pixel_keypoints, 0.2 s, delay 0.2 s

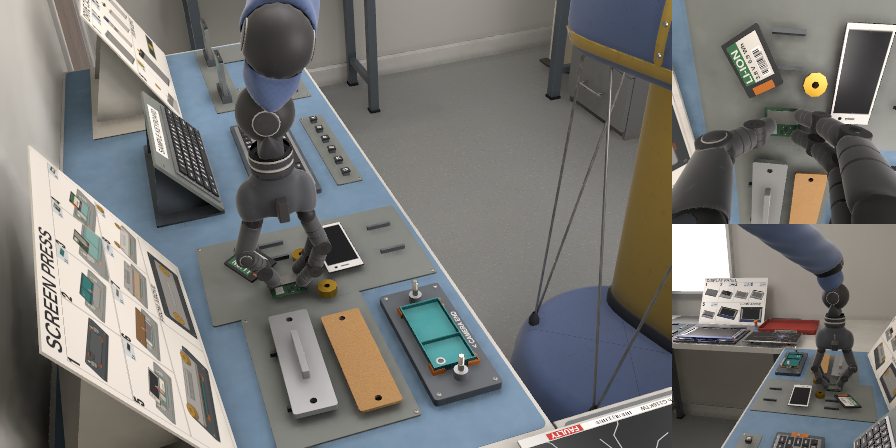R -74 71 1081, 6 82 57, 96 -22 20, 20, tips 0 -22 177, 15 22 178, -15 20 178. Camera 703, -7 -82 -57

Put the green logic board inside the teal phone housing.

R441468498442571499458565496t500504499i500497499m500497500
